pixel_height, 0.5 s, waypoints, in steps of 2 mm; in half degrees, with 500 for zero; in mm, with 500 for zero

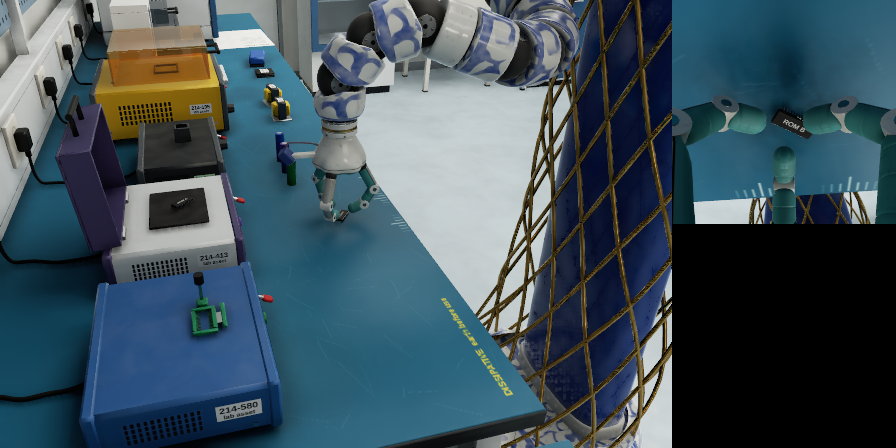R 3 511 926, 0 100 0, 36 0 93, 31, tips 0 -23 133, 21 12 132, -20 12 133. Camera 1328, 0 50 87, 100 1 0

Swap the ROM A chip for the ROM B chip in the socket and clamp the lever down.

R339218402500501499499t500500500i499499501m500500500
